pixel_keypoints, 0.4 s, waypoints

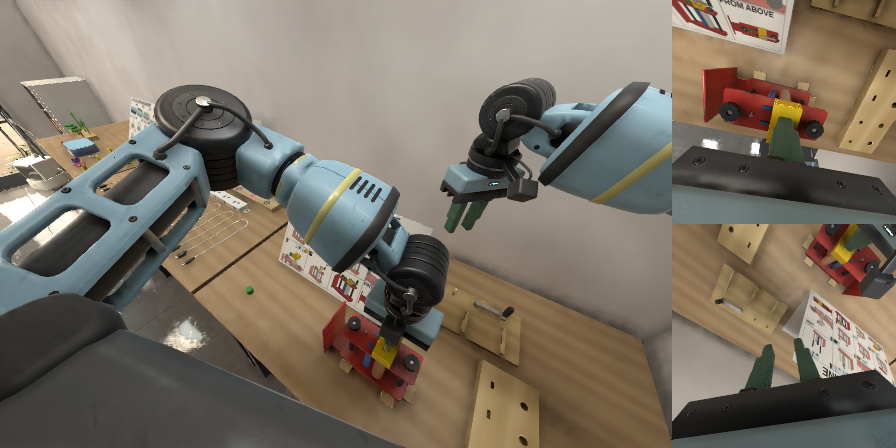R 244 1 443, -1 75 66, -98 14 -17, 28. L 105 217 426, 0 76 65, 81 38 -44, 0. Base. Camera 616, 0 -76 -65

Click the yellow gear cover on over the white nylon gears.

R649415501632496500611500501 L568617496570682474540653516 B500499500
